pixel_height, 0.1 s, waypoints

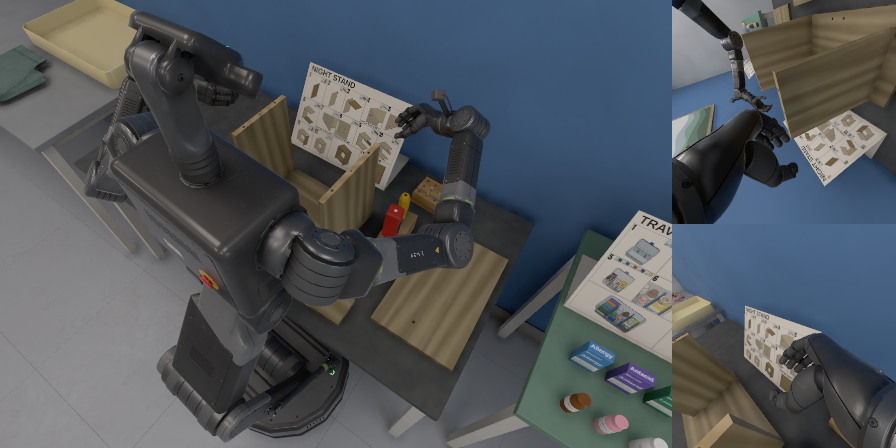R 179 729 823, -74 66 11, 17 3 98, 42, tips 15 18 124, 21 75 125, 4 75 125, -12 76 122, -27 78 109. L -307 687 925, 56 45 70, -73 -13 67, 34, tips 15 -22 125, 21 -71 126, 4 -71 126, -13 -72 122, -27 -73 110. Base. Camera 1050, 0 83 56, 100 0 0

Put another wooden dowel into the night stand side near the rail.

R404127300495519508501t500500500m500500500r500500500l500500500 L226090364501499500501t500500500i500500500m500500500r500500500l500500500 B499500500
